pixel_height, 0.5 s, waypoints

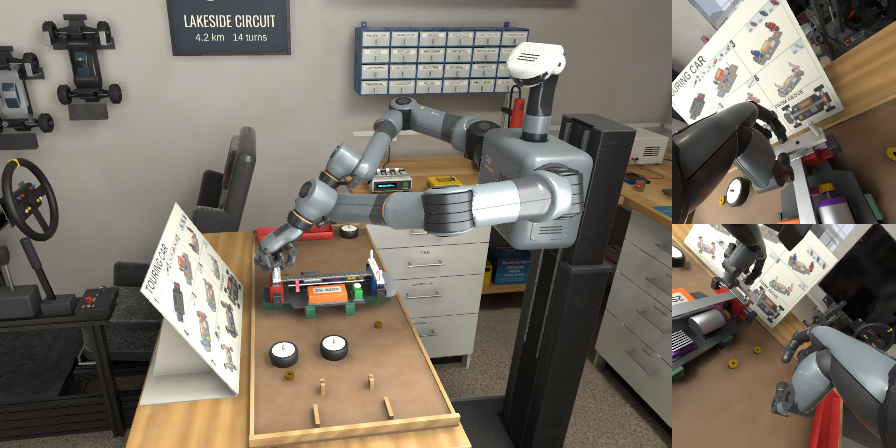R -67 603 1297, 0 100 0, -95 0 -32, 16, tips 17 23 107, 26 69 109, 6 44 75, -13 40 67. L -146 625 1091, 1 100 0, 94 -1 34, 5, tips 17 -31 107, 25 -60 109, 6 -45 64, -13 -42 57. Base. Camera 737, 0 41 91, 100 -1 0

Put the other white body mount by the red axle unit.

R310228134500500500501t500500500i500500500m500500500r500500499 L275272110494494504495t501494498i499507496m500500500r500501500 B500500500
